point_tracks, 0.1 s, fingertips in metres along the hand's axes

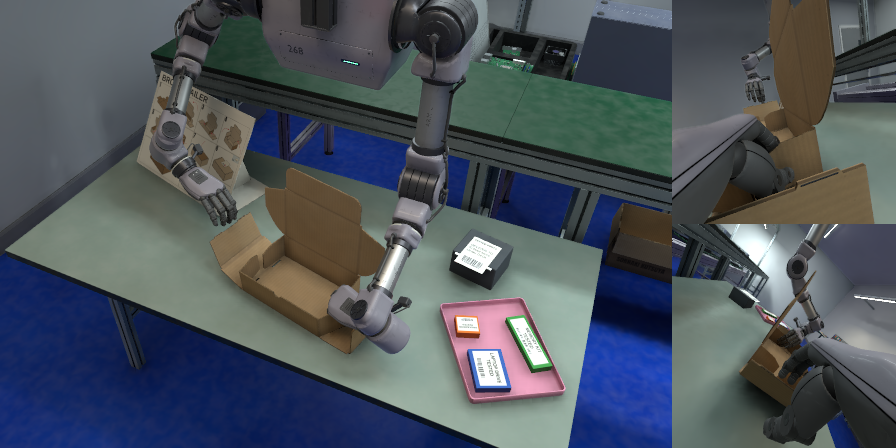R -295 -24 1553, 22 84 49, 77 15 -62, 55, tips 15 12 125, 24 81 125, 5 82 125, -14 82 121, -35 82 109. L 30 191 1441, -4 24 97, 75 64 -13, 0, tips 17 -44 122, 21 -56 126, 5 -53 125, -11 -51 123, -29 -49 109. Base. Camera 1112, 1 -76 -65
0: (205.5, 172.6, 1.494)
1: (211.5, 211.6, 1.576)
2: (230.5, 215.7, 1.530)
3 thumb: (0.015, 0.012, 0.125)
4 index: (0.024, 0.081, 0.125)
5 middle: (0.005, 0.082, 0.125)
6 ring: (-0.014, 0.082, 0.121)
7 little: (-0.035, 0.082, 0.109)
10: (350.8, 296.4, 1.325)
11: (350.5, 305.3, 1.440)
12: (344.2, 299.8, 1.442)
13 thumb: (0.017, -0.044, 0.122)
14 index: (0.021, -0.056, 0.126)
15 middle: (0.005, -0.053, 0.125)
16 ring: (-0.011, -0.051, 0.123)
17 little: (-0.029, -0.049, 0.109)
base: (0.000, 0.000, 0.000)

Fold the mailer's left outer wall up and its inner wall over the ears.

0: (197.3, 179.8, 1.536)
1: (208.7, 219.8, 1.608)
2: (225.6, 220.3, 1.556)
10: (350.6, 296.8, 1.331)
11: (350.1, 305.4, 1.446)
12: (343.6, 299.8, 1.448)
13 thumb: (0.019, -0.071, 0.106)
14 index: (0.019, -0.033, 0.115)
15 middle: (0.005, -0.043, 0.120)
16 ring: (-0.010, -0.043, 0.119)
